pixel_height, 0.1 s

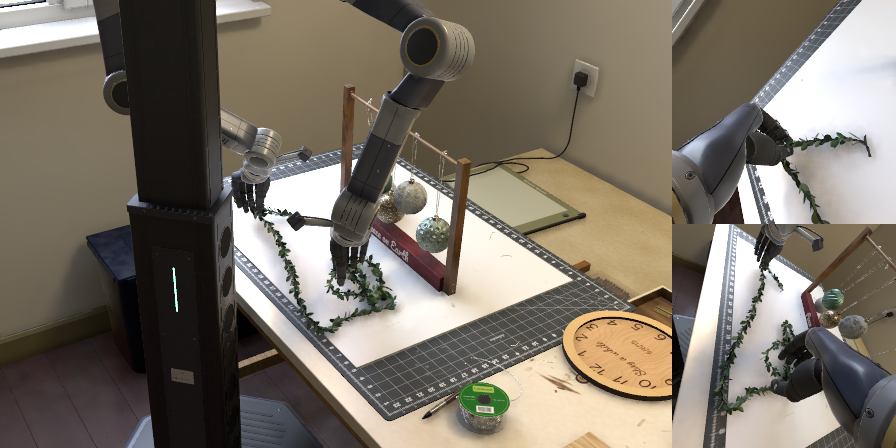R 34 919 1373, 0 100 3, -4 -3 100, 32, tips 15 23 125, 21 70 125, 4 70 125, -12 71 122, -28 73 109. L -155 987 1734, -1 100 0, 33 0 -95, 0, tips 14 -40 125, 20 -55 126, 4 -51 125, -12 -47 122, -27 -49 109. Camera 1088, 1 51 86, 100 -3 0

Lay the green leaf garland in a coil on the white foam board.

R340267171501547500501t500500500i500500500m500500500r499500500l500500500 L257207101t503475490i500515494m500506497r500500500
